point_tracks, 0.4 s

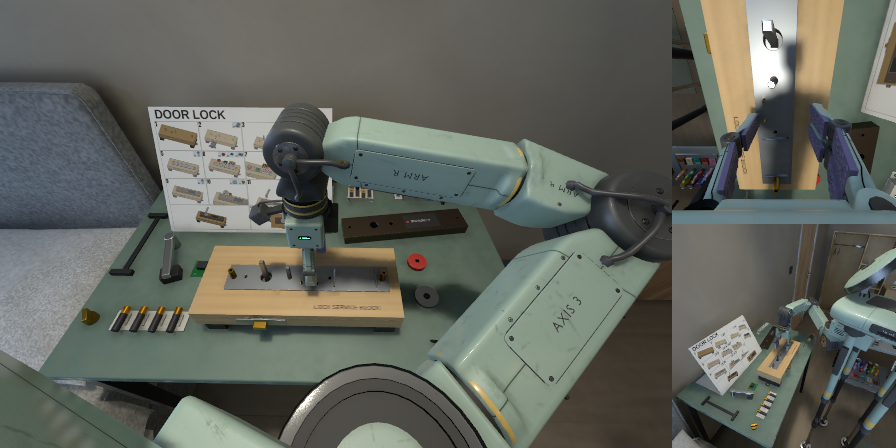R -43 69 494, 0 67 74, 2 -74 67, 62. Base. Head 22 48. Camera 538, 0 -67 -74
0: (306.4, 215.5, 0.405)
1: (309.8, 279.7, 0.467)
2: (313.3, 242.8, 0.521)
base: (0.000, 0.000, 0.000)
head: (0.383, 0.839)

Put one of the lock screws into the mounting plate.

0: (347.8, 178.7, 0.446)
1: (345.8, 242.3, 0.508)
2: (345.5, 211.7, 0.563)
head: (0.380, 0.838)
